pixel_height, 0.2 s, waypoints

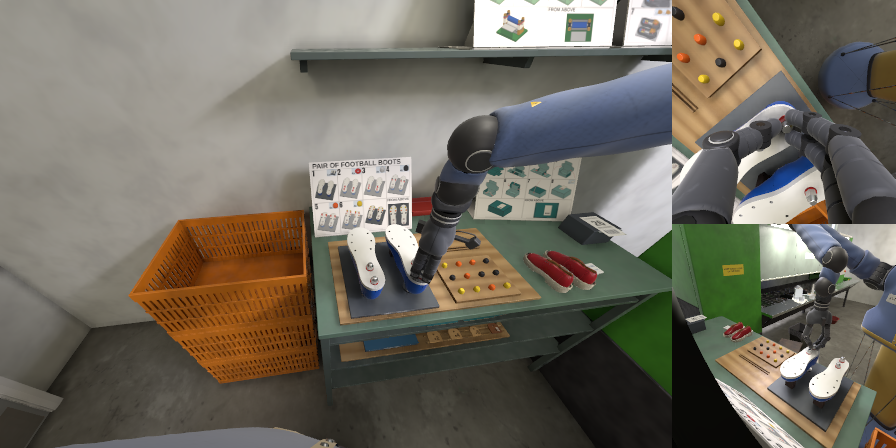R 239 490 394, 0 100 0, -56 0 -83, 3, tips 0 -15 177, 15 10 178, -15 12 178. Base. Camera 639, 0 64 77, 100 0 0

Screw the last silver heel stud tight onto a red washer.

R423270147500589500497t500513494i500492496m500489495 B500500500
